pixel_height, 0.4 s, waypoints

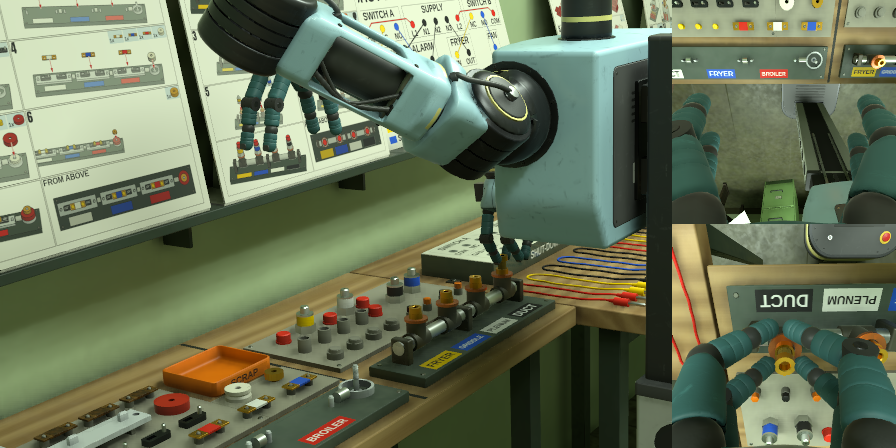R 267 494 1813, 8 99 -6, -60 0 -80, 2, tips 19 -12 129, 19 7 128, -19 16 130, -19 -15 130. L -67 209 1404, 0 100 0, 60 0 80, 112, tips 19 66 131, 19 -66 131, -19 -66 131, -19 66 131. Base. Camera 597, -1 23 97, 100 5 0

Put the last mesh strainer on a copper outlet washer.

R510260091500500500499t500500500i500500500m500492498r500508497 L291131388 B500500500
